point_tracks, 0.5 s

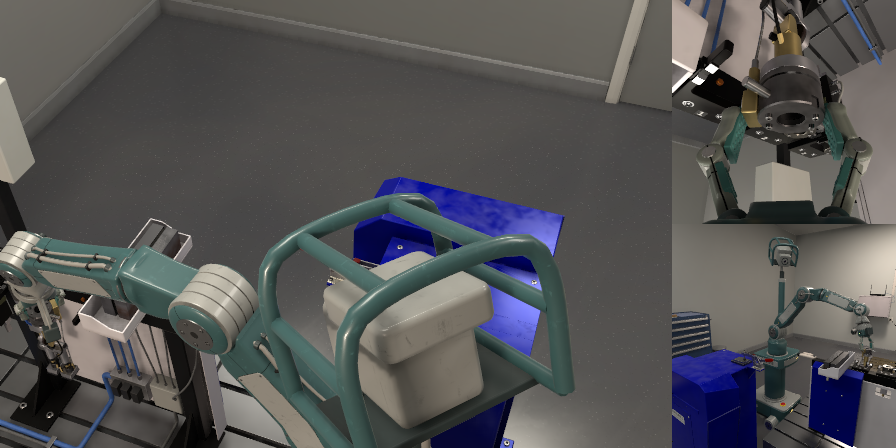R -519 148 1388, -20 47 86, -85 36 -39, 50. Base. Camera 2109, 0 -71 -70
0: (31.7, 279.2, 1.285)
1: (60.6, 298.8, 1.402)
2: (20.9, 314.8, 1.374)
base: (0.000, 0.000, 0.000)

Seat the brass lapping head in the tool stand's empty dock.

0: (54.3, 268.3, 1.338)
1: (78.2, 288.1, 1.454)
2: (45.6, 301.2, 1.431)
